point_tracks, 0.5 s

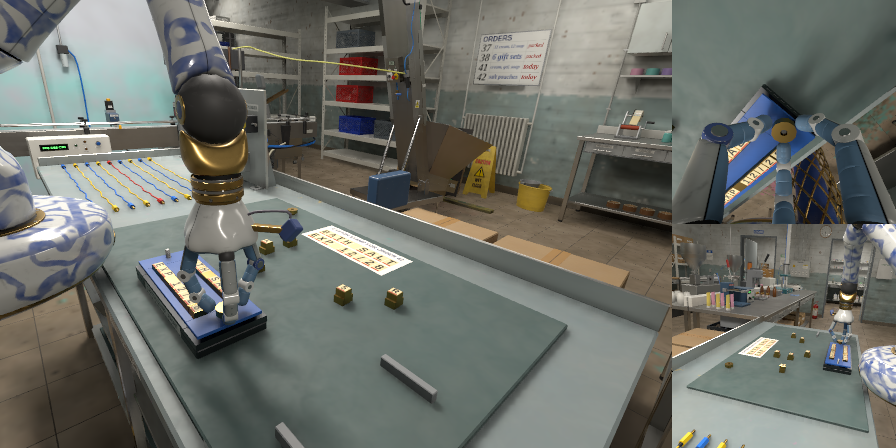R -148 108 488, -4 94 35, -59 26 -77, 32, tips 0 -24 147, 20 12 147, -21 12 146. Base. Camera 346, 4 -93 -35
0: (219.5, 219.7, 0.446)
1: (240.7, 295.0, 0.507)
2: (209.2, 311.4, 0.468)
3: (0.000, -0.024, 0.147)
4: (0.020, 0.012, 0.147)
5: (-0.021, 0.012, 0.146)
base: (0.000, 0.000, 0.000)

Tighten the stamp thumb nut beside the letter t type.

0: (219.1, 220.3, 0.445)
1: (220.2, 293.6, 0.509)
2: (230.8, 313.9, 0.466)
4: (0.022, 0.013, 0.147)
5: (-0.022, 0.013, 0.146)
